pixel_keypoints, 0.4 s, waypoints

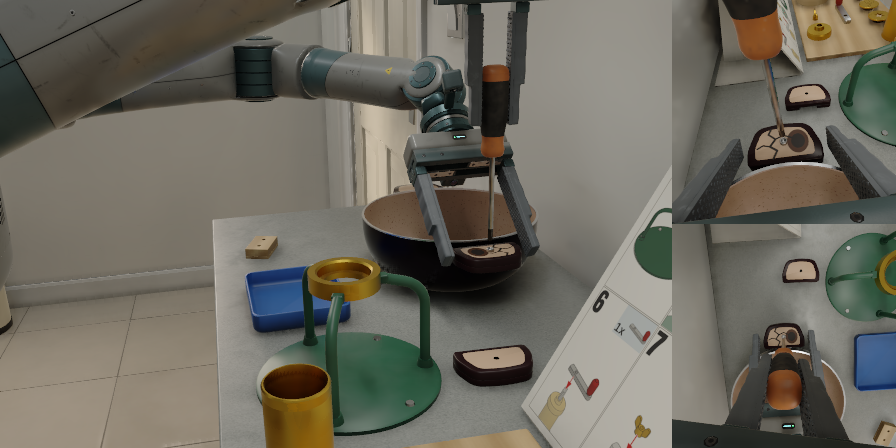R 175 -123 763, 5 95 32, -100 4 4, 29. L 182 29 820, 18 84 -51, -98 10 -17, 95. Base. Camera 383, -4 -95 -32

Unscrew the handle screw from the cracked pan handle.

R658171502664338502646339501 L623414501613539503687527498 B500500500
